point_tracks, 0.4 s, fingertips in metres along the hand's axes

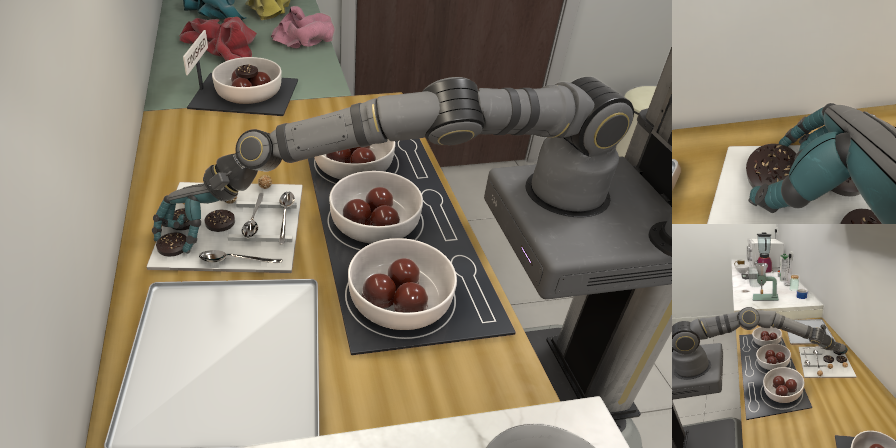R -279 27 1024, -30 95 5, -89 -29 35, 34, tips 14 6 105, 13 67 106, 5 37 59. Base. Camera 697, 0 -77 -64
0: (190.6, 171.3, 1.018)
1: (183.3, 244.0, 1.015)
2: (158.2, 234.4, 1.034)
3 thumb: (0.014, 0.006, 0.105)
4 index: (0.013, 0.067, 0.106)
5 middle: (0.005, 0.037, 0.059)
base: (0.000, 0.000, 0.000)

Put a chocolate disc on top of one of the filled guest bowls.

0: (193.3, 162.9, 1.005)
1: (183.6, 235.4, 1.004)
2: (164.7, 228.8, 1.017)
3 thumb: (0.013, 0.013, 0.104)
4 index: (0.013, 0.060, 0.105)
5 middle: (0.005, 0.037, 0.055)
